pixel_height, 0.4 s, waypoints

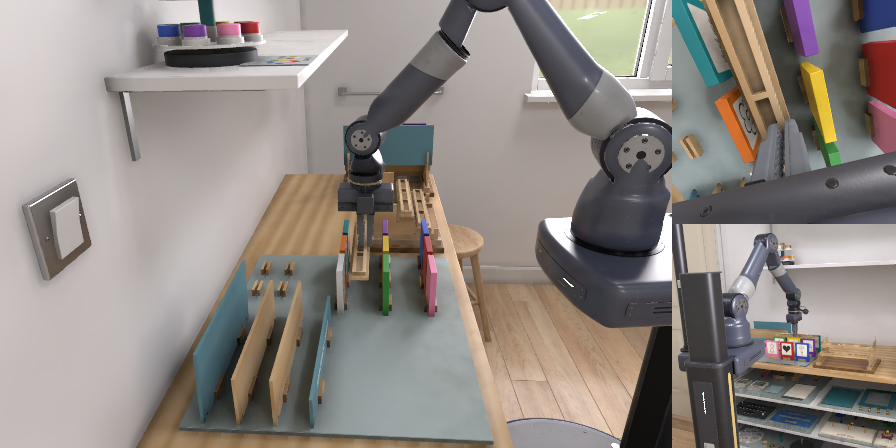R 51 461 960, 0 100 0, 100 0 -8, 5. Base. Camera 581, -1 40 91, 100 2 0

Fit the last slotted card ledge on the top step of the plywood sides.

R376203186500500500495 B500500500
